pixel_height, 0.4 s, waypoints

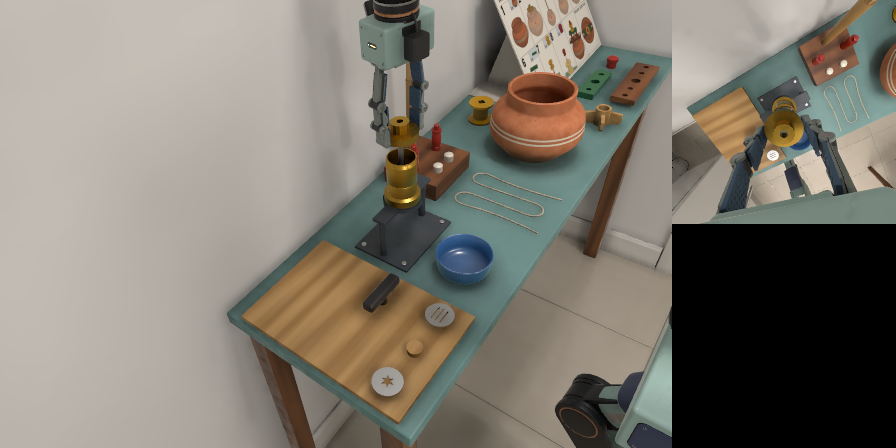R 55 470 740, 0 100 0, 79 0 61, 61. Base. Camera 724, -7 67 74, 99 11 0

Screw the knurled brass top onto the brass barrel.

R399130243500500500489
